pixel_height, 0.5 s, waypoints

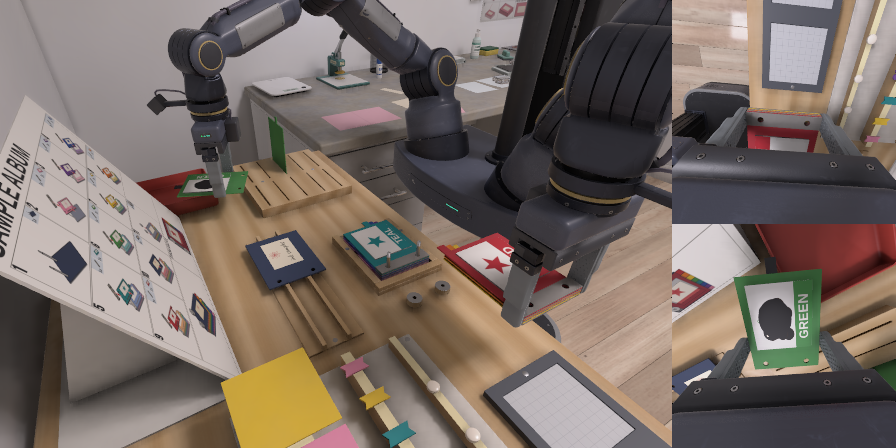R -223 338 666, 0 100 0, -8 0 100, 89. L 218 298 300, 0 100 0, -88 0 -47, 90. Base. Camera 413, -1 56 83, 100 2 0

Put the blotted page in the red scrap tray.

R178167068500453501497 L546294114500500500494 B500500500
